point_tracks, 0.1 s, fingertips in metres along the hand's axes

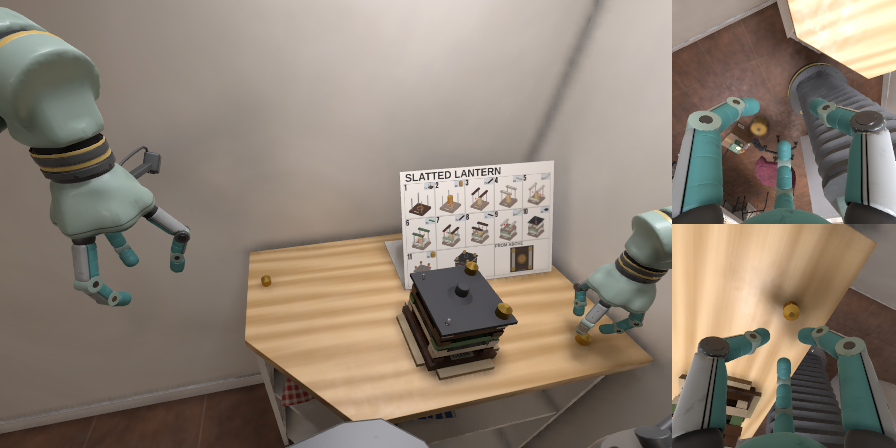R 521 201 604, -1 79 61, 5 61 -79, 37, tips 0 -27 146, 23 13 146, -23 13 146. L -257 63 391, 0 79 61, 93 -22 29, 63, tips 0 40 147, 35 -20 147, -35 -20 147. Base. Camera 604, 0 -79 -61
0: (623.8, 282.0, 0.531)
1: (578.5, 309.3, 0.627)
2: (599.0, 333.8, 0.581)
3 thumb: (0.000, -0.027, 0.146)
4 index: (0.023, 0.013, 0.146)
5 middle: (-0.023, 0.013, 0.146)
10: (96.8, 193.0, 0.318)
11: (175.6, 262.0, 0.403)
12: (105.2, 278.8, 0.379)
13 thumb: (0.000, 0.040, 0.147)
14 index: (0.035, -0.020, 0.147)
15 middle: (-0.035, -0.020, 0.147)
base: (0.000, 0.000, 0.000)

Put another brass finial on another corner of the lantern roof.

0: (627.9, 286.5, 0.541)
1: (580.6, 313.3, 0.636)
2: (606.8, 336.5, 0.593)
3 thumb: (0.000, -0.026, 0.146)
4 index: (0.024, 0.013, 0.146)
10: (96.9, 193.0, 0.318)
11: (175.7, 262.0, 0.403)
12: (105.1, 278.8, 0.379)
13 thumb: (0.000, 0.041, 0.147)
